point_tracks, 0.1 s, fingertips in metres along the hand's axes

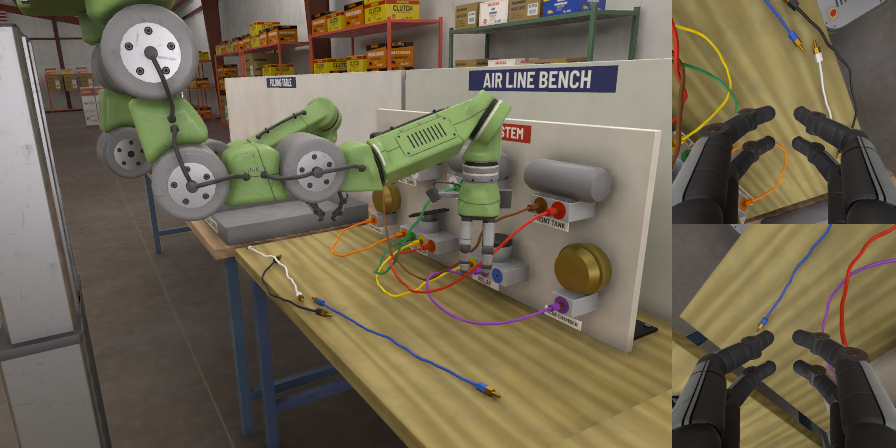R 249 69 914, 3 96 28, 26 -28 92, 18, tips 19 -17 146, 18 17 147, -18 18 146, -18 -17 146. L -21 -27 1338, 4 95 31, -100 2 8, 18, tips 19 17 147, 18 -17 146, -18 -17 147, -18 17 146. Base. Camera 1360, -4 -96 -28
0: (478.1, 196.1, 0.879)
1: (474.4, 265.2, 0.896)
2: (474.7, 257.7, 0.931)
3 thumb: (0.019, -0.017, 0.146)
4 index: (0.018, 0.017, 0.147)
5 middle: (-0.018, 0.018, 0.146)
6 ring: (-0.018, -0.017, 0.146)
10: (324.7, 167.8, 1.300)
11: (319.7, 213.0, 1.339)
12: (334.2, 212.7, 1.336)
13 thumb: (0.019, 0.017, 0.147)
14 index: (0.018, -0.017, 0.146)
15 middle: (-0.018, -0.017, 0.147)
16 ring: (-0.018, 0.017, 0.146)
base: (0.000, 0.000, 0.000)

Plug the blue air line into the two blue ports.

0: (475.3, 218.7, 0.877)
1: (470.9, 287.5, 0.895)
2: (474.4, 279.4, 0.928)
3 thumb: (0.019, -0.018, 0.146)
4 index: (0.018, 0.017, 0.146)
5 middle: (-0.018, 0.017, 0.147)
6 ring: (-0.018, -0.018, 0.146)
10: (323.6, 182.6, 1.283)
11: (318.2, 228.5, 1.318)
12: (333.0, 227.5, 1.321)
14 index: (0.018, -0.018, 0.147)
16 ring: (-0.018, 0.018, 0.147)
